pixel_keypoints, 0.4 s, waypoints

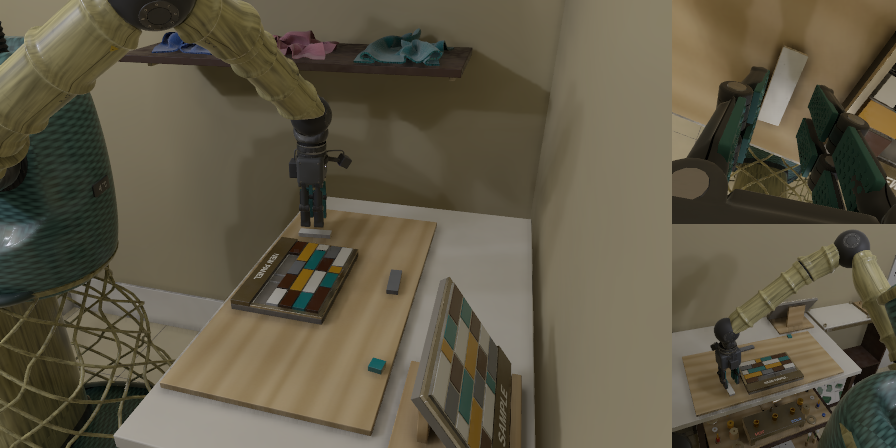R -50 -21 1241, 1 89 46, -11 46 -88, 36. Base. Camera 617, -2 -89 -46

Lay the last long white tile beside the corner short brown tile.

R476414505481480504475496505 B500500500
